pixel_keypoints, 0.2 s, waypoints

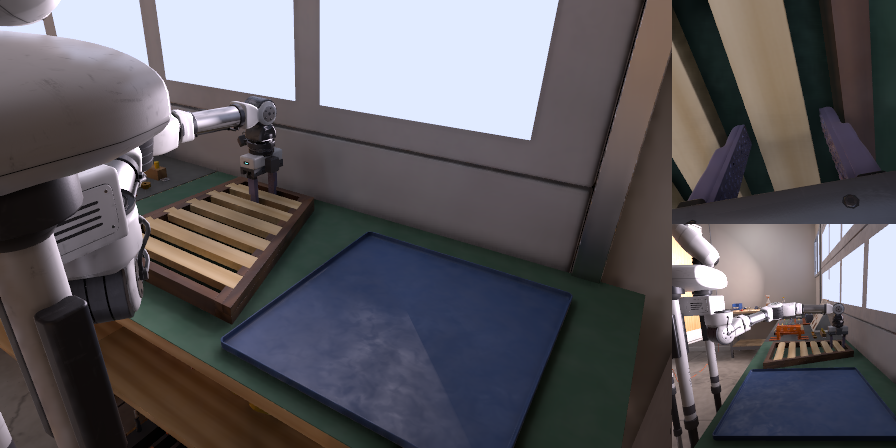R -190 -73 1257, -2 90 44, 56 -35 75, 58. Base. Camera 525, 2 -90 -44

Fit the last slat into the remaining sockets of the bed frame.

R423366481416440481436427482 B500500500
